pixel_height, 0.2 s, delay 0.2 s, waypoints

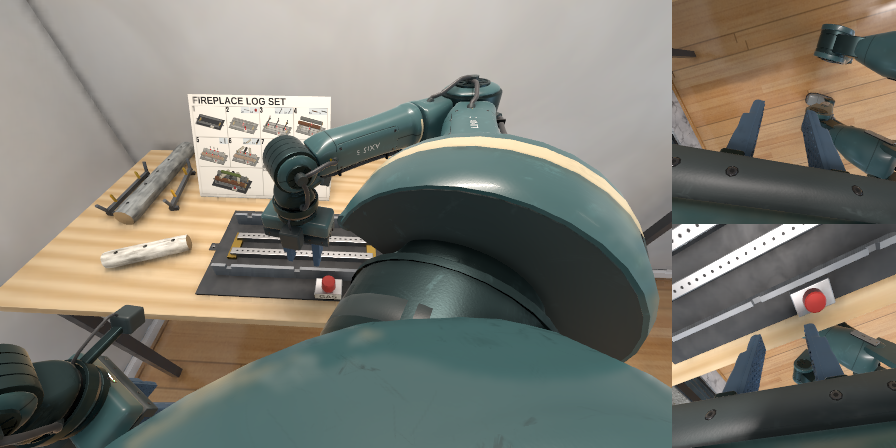R -62 396 295, 0 100 1, 97 0 -23, 42. L -260 437 69, 9 98 15, 86 0 -51, 40. Base. Head -59 46. Camera 527, 0 72 70, 100 0 0

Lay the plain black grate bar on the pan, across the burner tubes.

R303255132499500500500 L155399090500500500500 B503527448 E501500
